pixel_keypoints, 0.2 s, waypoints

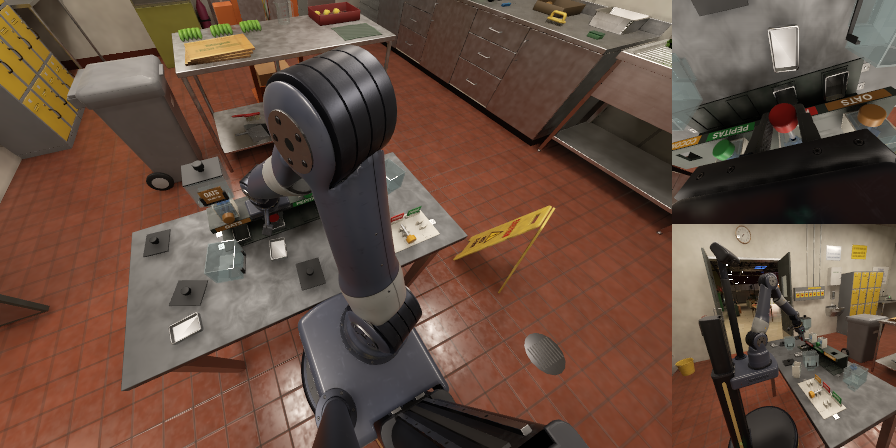R -201 -26 714, -14 28 95, -91 35 -24, 35. Base. Head -24 56. Camera 751, 0 -56 -83

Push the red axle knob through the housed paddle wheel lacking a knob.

R431462510443480506429488510 E500500
